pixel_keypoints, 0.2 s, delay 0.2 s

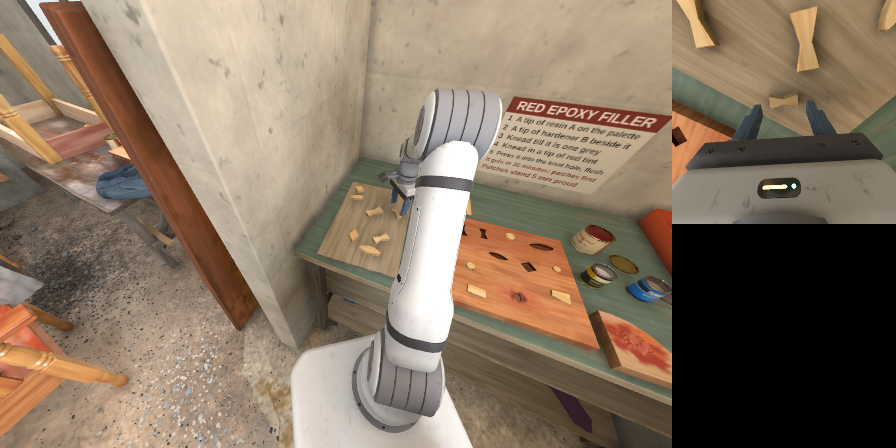R 236 -67 846, 0 69 73, -32 -69 65, 63. Base. Camera 627, 0 -68 -73

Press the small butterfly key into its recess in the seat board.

R567439516 B500500500
